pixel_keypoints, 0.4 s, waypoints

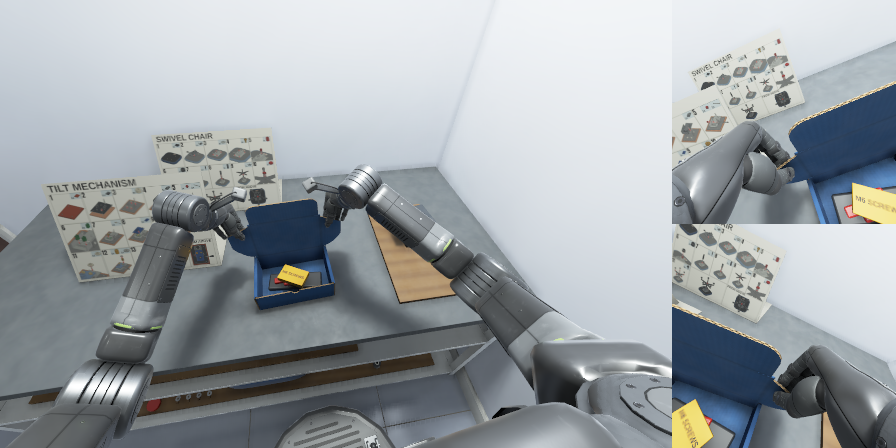R -24 -10 718, -24 72 65, -12 -69 72, 0, tips 15 37 125, 21 50 125, 3 50 126, -13 48 122, -27 49 109. L -258 27 682, 24 64 73, 32 66 -69, 0, tips 15 -38 124, 20 -51 126, 4 -51 125, -13 -51 122, -27 -49 110. Base. Head -14 45. Camera 1443, 0 -70 -71

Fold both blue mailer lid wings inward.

R503447491489502485491493496t501519493i499490496m501494497r500498499l500500500 L378472489408519492405515491t502483494i499510496m500503499r500502499l500500500 B500500500
